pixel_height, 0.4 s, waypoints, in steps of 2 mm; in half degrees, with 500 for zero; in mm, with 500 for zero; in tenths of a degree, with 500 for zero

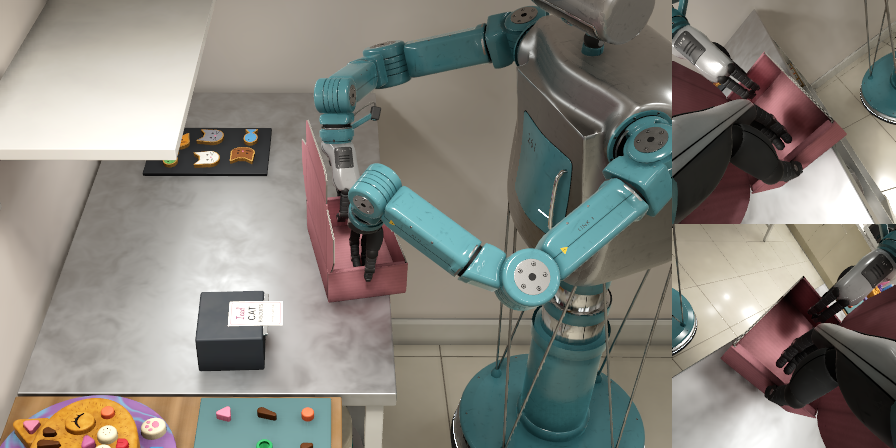R 19 1076 1479, -9 98 20, 18 21 -96, 30, tips 15 24 125, 21 69 125, 4 69 125. L 57 1076 1289, -1 98 -22, 20 -21 -96, 30, tips 15 -25 124, 21 -69 125, 4 -69 126. Base. Camera 2015, 0 60 80, 100 0 0

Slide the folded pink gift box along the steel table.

R342205469500500500485t500504499i500500500m500499500 L364267469500500500497t500497500i500500500m500500500 B507485523
